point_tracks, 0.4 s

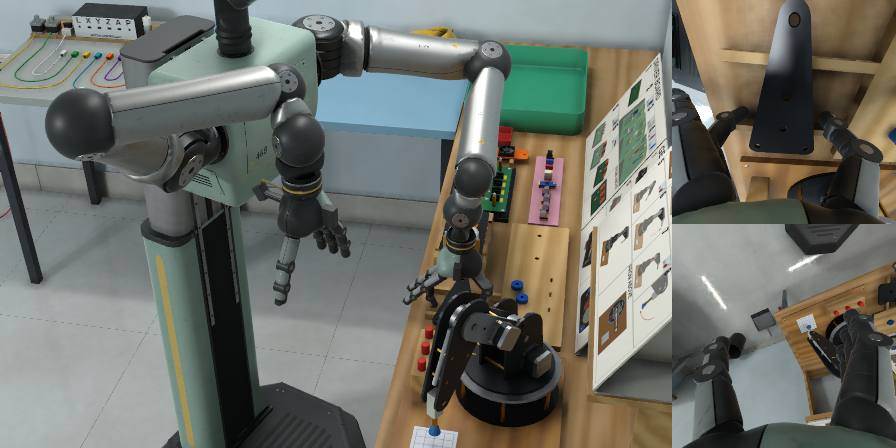R -44 71 1567, 4 82 57, 54 -50 68, 126, tips 0 -75 145, 23 74 147, 0 74 147, -23 74 147. L 253 166 2076, 3 82 57, 97 11 -20, 81, tips 0 50 145, 23 -101 130, 0 -49 146, -23 -102 129. Camera 1353, -4 -82 -57
0: (302.6, 204.3, 1.499)
1: (280.5, 293.4, 1.518)
2: (332.2, 244.0, 1.617)
3: (0.000, -0.075, 0.145)
4: (0.023, 0.074, 0.147)
5: (0.000, 0.074, 0.147)
6: (-0.023, 0.074, 0.147)
10: (459.1, 256.3, 2.008)
11: (481.1, 305.8, 2.066)
12: (432.4, 299.9, 2.086)
13: (0.000, 0.050, 0.145)
14: (0.023, -0.101, 0.130)
15: (0.000, -0.049, 0.146)
16: (-0.023, -0.102, 0.129)

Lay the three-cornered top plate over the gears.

0: (302.4, 204.3, 1.499)
1: (280.4, 293.3, 1.518)
2: (332.0, 244.0, 1.617)
10: (459.3, 257.0, 2.009)
11: (478.6, 306.1, 2.068)
12: (435.2, 300.9, 2.086)
13: (0.000, 0.044, 0.143)
14: (0.023, -0.103, 0.130)
15: (0.000, -0.041, 0.143)
16: (-0.023, -0.103, 0.130)
